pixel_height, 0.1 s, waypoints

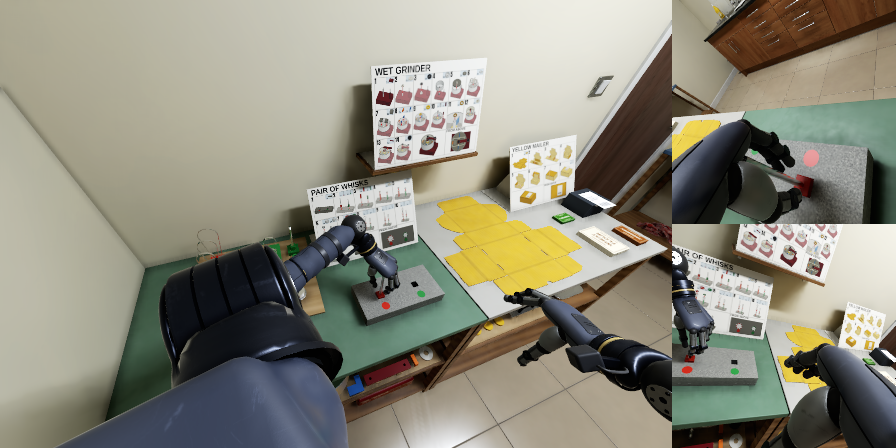R 361 490 240, -24 93 27, 19 -23 95, 96, tips 15 -12 123, 21 106 124, 4 106 125, -13 107 122, -28 104 102. L 141 680 466, 4 100 -2, -87 5 49, 23, tips 15 -28 125, 23 -66 126, 7 -66 125, -10 -40 66, -21 -39 59. Base. Head 61 42. Camera 770, 0 67 75, 100 0 0

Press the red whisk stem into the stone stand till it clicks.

R517327280t500500500 L381282110500500501501t500499499i500500500m500499500r500500500l500500501 B500500500 E497500
